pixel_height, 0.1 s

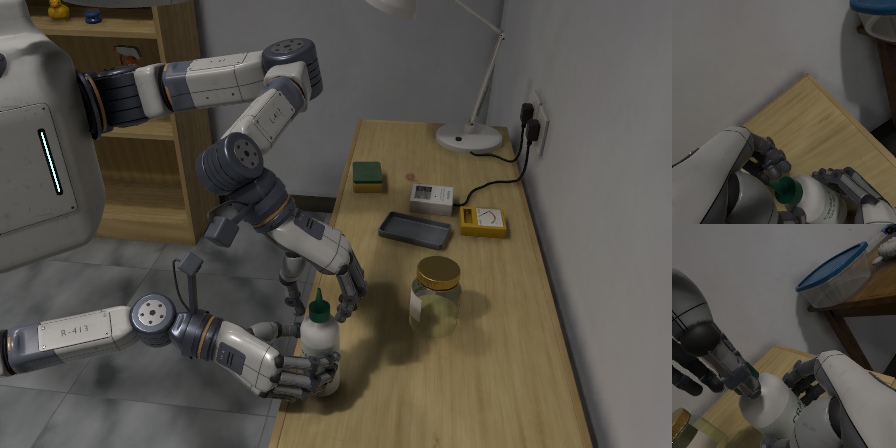R -23 567 564, 85 29 43, 45 -1 -89, 46, tips 15 15 124, 21 76 125, 4 76 125, -13 76 121, -28 73 109. L -21 499 565, 0 100 0, -99 0 14, 39, tips 15 -20 125, 21 -74 125, 4 -74 125, -12 -74 122, -28 -76 109. Camera 642, 0 55 84, 100 0 0

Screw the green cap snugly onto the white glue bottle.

R319346074501508500485t501521496i500489498m500494498r500498500l500500500 L320308143500450500500t500500500m500500500l500499500
